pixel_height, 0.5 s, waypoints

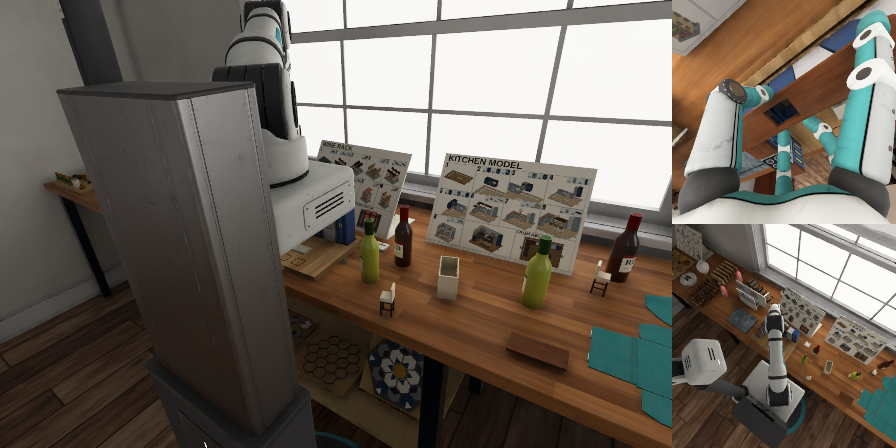R -169 501 1183, 0 100 -1, -58 -1 -81, 52, tips 0 -34 147, 102 -33 138, 20 27 147, -20 28 147, -107 -35 135. Base. Camera 614, -3 45 89, 100 6 0

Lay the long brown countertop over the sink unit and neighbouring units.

R297205105500500499485t500505498i500500500m500495499r501498499l500500500 B500500500
